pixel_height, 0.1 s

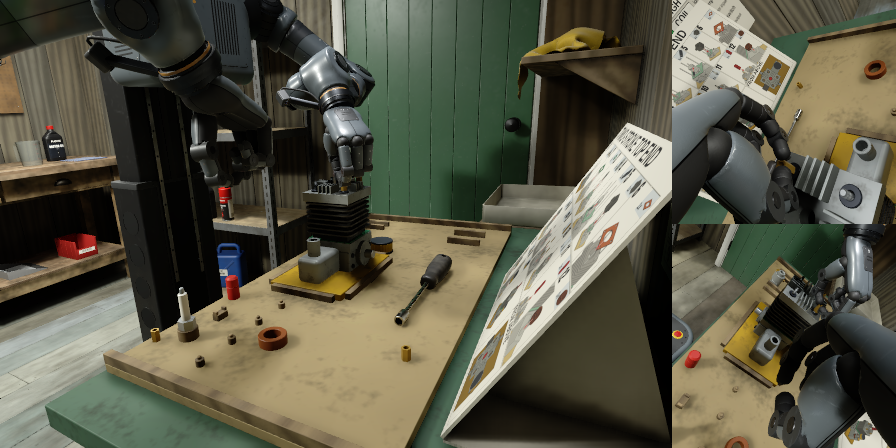R -131 85 511, 0 100 0, 49 0 87, 0, tips 17 34 107, 25 58 109, 6 44 75, -13 40 67. L 10 124 698, 0 100 1, -36 -1 93, 0, tips 17 -36 107, 25 -57 108, 6 -44 68, -13 -40 60. Base. Camera 301, -1 26 96, 100 5 0

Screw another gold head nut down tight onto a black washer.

R234186215500500500500t500500500i500500499m500501500r500500499 L345185177500554501500t501494498i500506497m500500497r500500498 B500500500
